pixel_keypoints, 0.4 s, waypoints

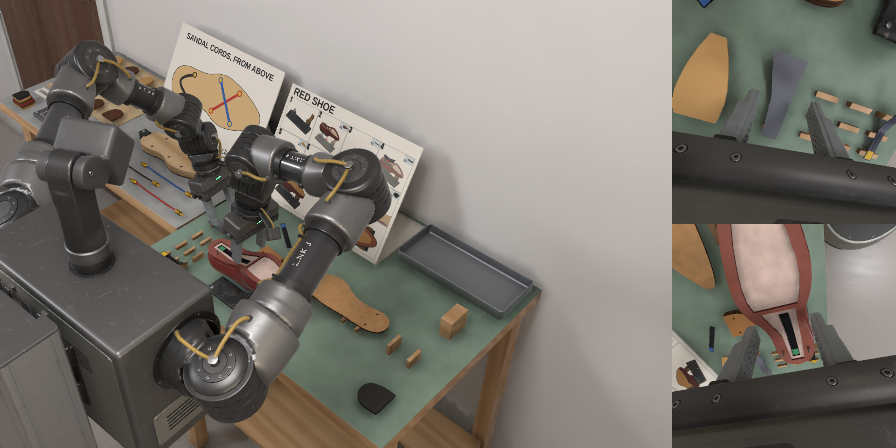R -183 53 1609, -13 67 73, -69 47 -56, 56. L -273 -23 1873, 22 84 49, -60 51 -62, 52. Camera 2063, 1 -76 -65

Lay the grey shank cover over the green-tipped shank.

R419476494433517499397552490 L374421500378496500398474500
